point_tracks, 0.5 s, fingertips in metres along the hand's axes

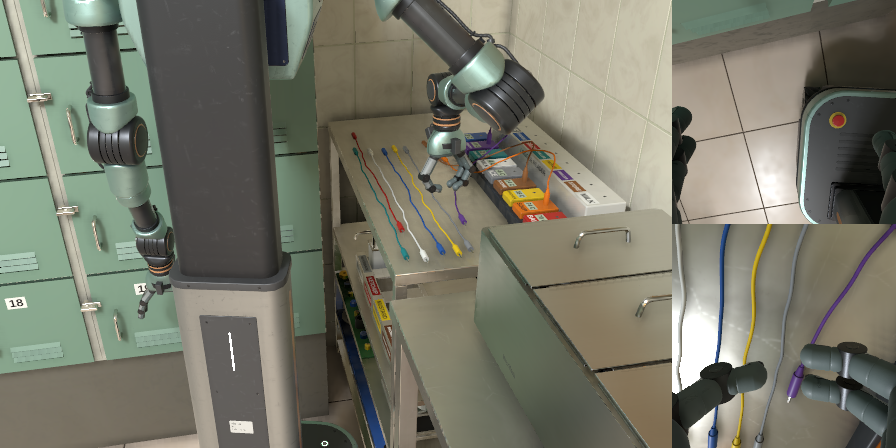R 247 -76 1563, 6 90 44, 91 -23 35, 21, tips 0 -20 129, 12 19 131, -12 19 130. L -412 222 1738, 1 79 62, 100 5 -8, 126, tips 0 75 145, 12 -74 147, -12 -74 147. Base. Camera 1641, -3 -87 -49
0: (445.4, 138.8, 1.511)
1: (437.0, 191.4, 1.556)
2: (452.6, 187.5, 1.570)
3 thumb: (0.000, -0.020, 0.129)
4 index: (0.012, 0.019, 0.131)
5 middle: (-0.012, 0.019, 0.130)
10: (162.8, 276.2, 1.664)
11: (199.0, 313.5, 1.732)
12: (142.0, 309.8, 1.743)
13 thumb: (0.000, 0.075, 0.145)
14 index: (0.012, -0.074, 0.147)
15 middle: (-0.012, -0.074, 0.147)
base: (0.000, 0.000, 0.000)

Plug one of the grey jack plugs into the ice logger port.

0: (444.9, 138.7, 1.510)
1: (436.6, 191.4, 1.555)
2: (452.2, 187.4, 1.569)
4 index: (0.012, 0.018, 0.131)
10: (162.4, 276.5, 1.663)
11: (198.7, 313.7, 1.731)
12: (141.7, 310.1, 1.743)
base: (-0.050, 0.007, -0.230)
